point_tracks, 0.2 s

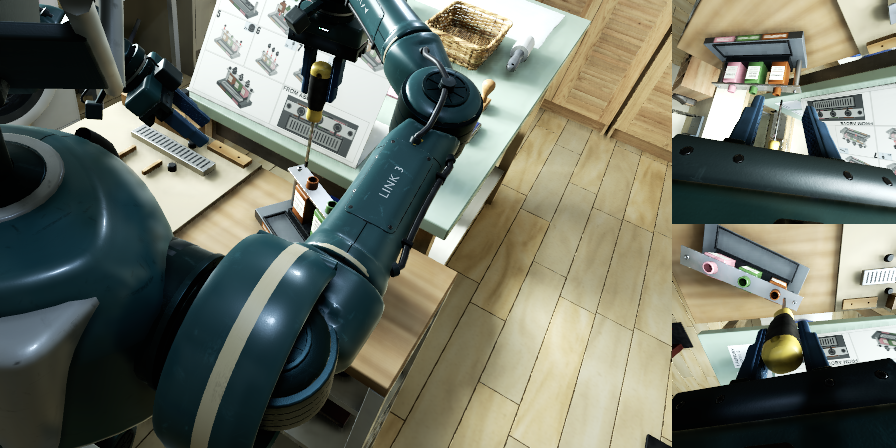R -26 -215 851, -17 72 67, -90 -39 18, 33. L -219 -154 857, 58 51 63, -13 -71 70, 45. Base. Camera 1536, 16 -71 -69
0: (331.3, 14.1, 0.771)
1: (333.5, 93.7, 0.846)
2: (303.7, 82.4, 0.856)
10: (137.9, 76.1, 0.781)
11: (199.8, 115.7, 0.880)
12: (198.1, 139.4, 0.834)
base: (0.000, 0.000, 0.000)

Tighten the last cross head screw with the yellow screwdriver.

0: (323.7, 10.6, 0.782)
1: (318.8, 85.0, 0.864)
2: (306.5, 82.4, 0.863)
10: (137.8, 76.2, 0.781)
11: (199.7, 115.8, 0.879)
12: (197.9, 139.5, 0.834)
